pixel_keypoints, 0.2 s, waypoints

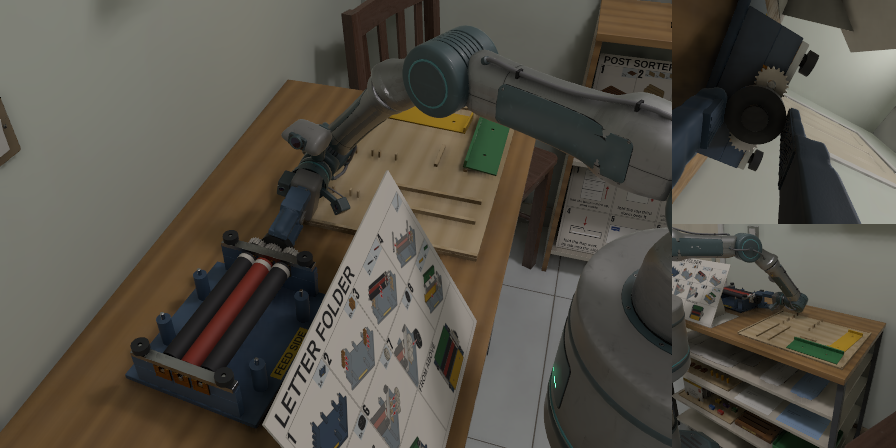R -92 14 1103, -31 63 -71, 15 -70 -69, 55. Base. Camera 816, -3 -76 -65

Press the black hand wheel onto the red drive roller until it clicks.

R469444503443529499447490507 B500500500
